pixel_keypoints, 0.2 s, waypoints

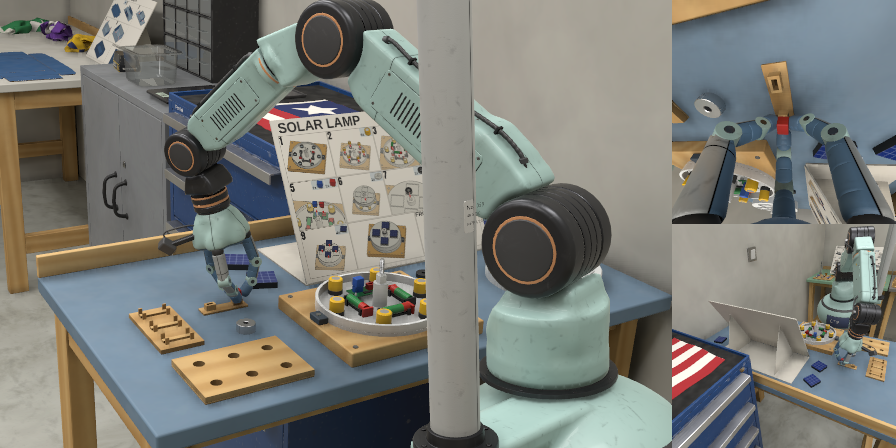R -163 110 1525, 23 91 34, 13 -38 92, 9, tips 0 -15 146, 11 7 147, -8 5 146. Base. Camera 655, 4 -94 -34

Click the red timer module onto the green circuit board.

R382499500401601503403594497t500505498i492495496m506497496 B500500500
